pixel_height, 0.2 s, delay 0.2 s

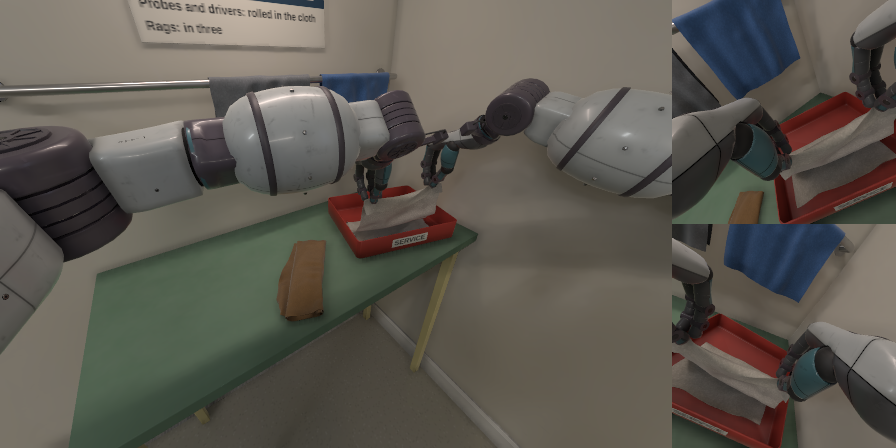R 267 276 644, -9 99 11, -32 -13 94, 0, tips 22 53 151, 30 67 153, 6 66 153. L 93 289 581, 7 98 17, 33 13 -93, 0, tips 22 -49 151, 30 -68 153, 6 -68 153. Base. Head -17 33. Camera 437, 0 54 84, 100 0 0

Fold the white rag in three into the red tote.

R435193134498500500500t501505499i500496498m500498499 L375208121498500499500t500494498i500504499m500500499 B500500500
